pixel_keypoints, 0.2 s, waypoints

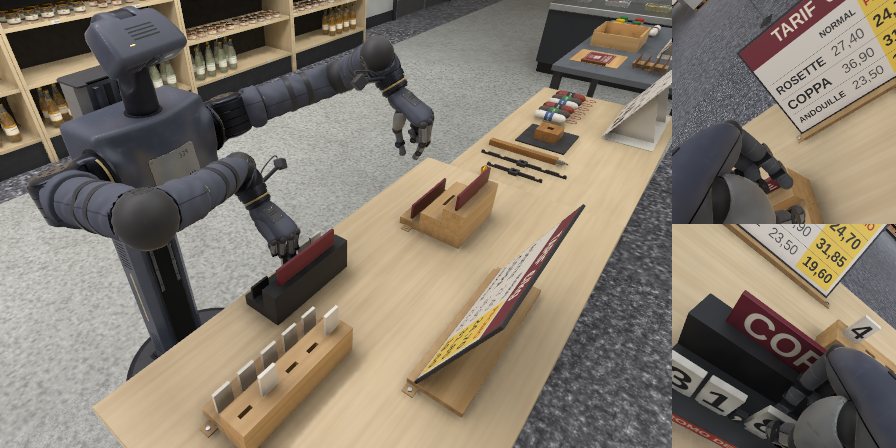R -112 70 1027, 2 79 61, 76 38 -53, 0, tips 15 39 125, 16 56 126, 6 44 68, -10 41 60, -22 40 54. L 166 -162 1017, 0 80 60, -83 -33 45, 8, tips 15 -31 125, 16 -63 126, 7 -44 74, -10 -40 66, -21 -39 59. Camera 758, 0 -80 -61

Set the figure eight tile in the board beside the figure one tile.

R446484504447545503454550503t500499500m500500501r500500500l500500500 L577315500t500500500i499500500m500500500r500500500l500500500
